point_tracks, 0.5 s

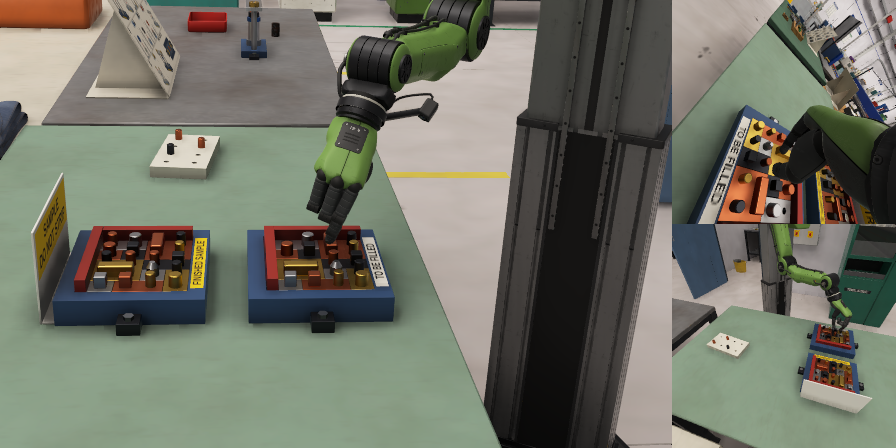R -3 6 1194, -27 86 43, -19 39 -90, 7, tips 16 30 124, 16 63 125, 7 43 72, -10 40 66. Base. Camera 558, 4 -92 -39
0: (359.0, 143.7, 1.143)
1: (334.8, 223.4, 1.207)
2: (330.7, 231.8, 1.182)
3: (0.016, 0.030, 0.124)
4: (0.016, 0.063, 0.125)
5: (0.007, 0.043, 0.072)
6: (-0.010, 0.040, 0.066)
base: (0.000, 0.000, 0.000)

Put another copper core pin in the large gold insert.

0: (359.0, 143.7, 1.143)
1: (334.7, 223.4, 1.207)
2: (330.6, 231.8, 1.182)
3: (0.015, 0.030, 0.124)
5: (0.006, 0.043, 0.074)
6: (-0.010, 0.040, 0.065)
base: (0.000, 0.000, -0.039)
